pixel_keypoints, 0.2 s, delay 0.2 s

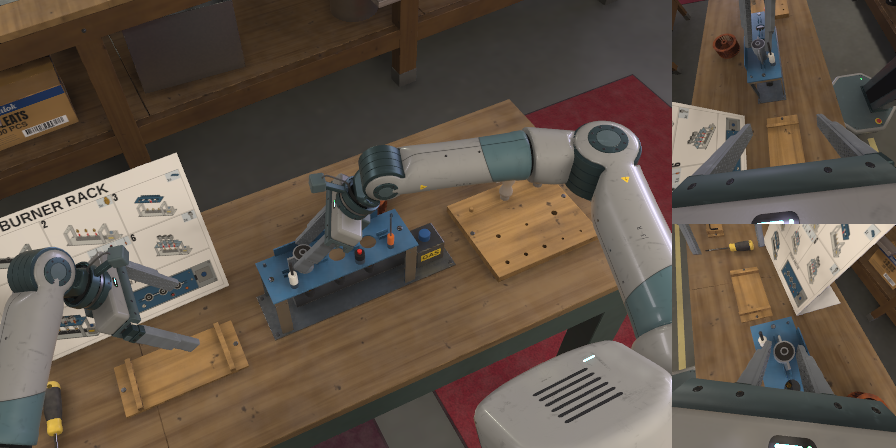R -61 54 1232, -52 52 67, 2 -78 62, 47. L -267 151 1133, 56 31 76, 40 70 -59, 120. Base. Camera 1162, -6 -62 -78

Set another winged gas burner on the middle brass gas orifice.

R530438458493520458493470464 L287607500 B500500500
